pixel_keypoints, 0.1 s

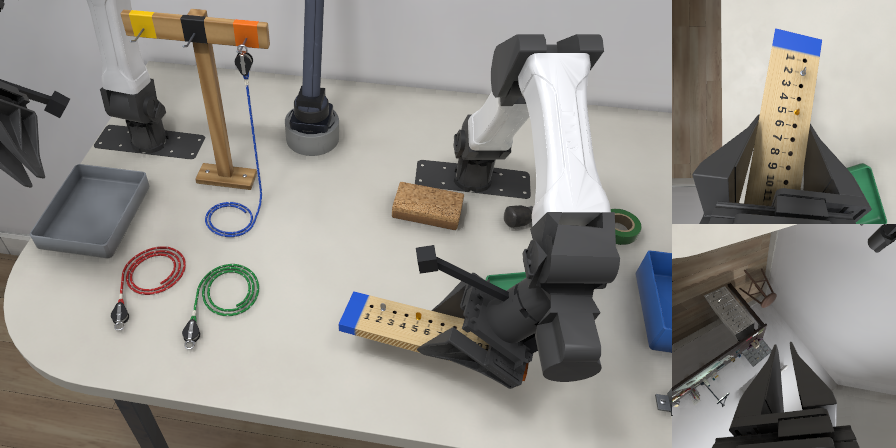R -344 -57 707, 48 85 -23, 83 -52 -19, 16. L 123 136 805, -47 51 72, 35 -64 69, 60. Camera 767, 0 -67 -74

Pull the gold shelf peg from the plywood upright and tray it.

R164284483193423481219398488 L624559496574601490559659495
